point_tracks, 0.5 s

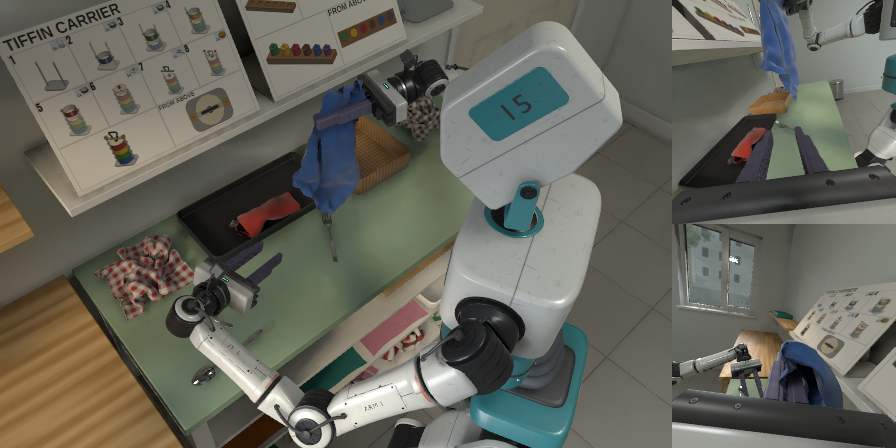R -31 -207 1182, -89 39 -23, -45 -68 58, 3. L -149 65 1277, 49 -41 77, 84 47 -29, 40. Base. Camera 1942, 0 -67 -74
0: (372.0, 99.8, 1.209)
1: (322.2, 123.5, 1.175)
2: (317.3, 117.0, 1.188)
10: (231.8, 279.5, 1.184)
11: (277.6, 259.8, 1.268)
12: (255.3, 246.4, 1.286)
base: (0.000, 0.000, 0.000)

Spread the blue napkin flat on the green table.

0: (371.9, 99.9, 1.209)
1: (321.9, 123.3, 1.176)
2: (317.6, 117.6, 1.188)
10: (249.8, 268.6, 1.198)
11: (293.9, 249.8, 1.282)
12: (271.6, 236.7, 1.299)
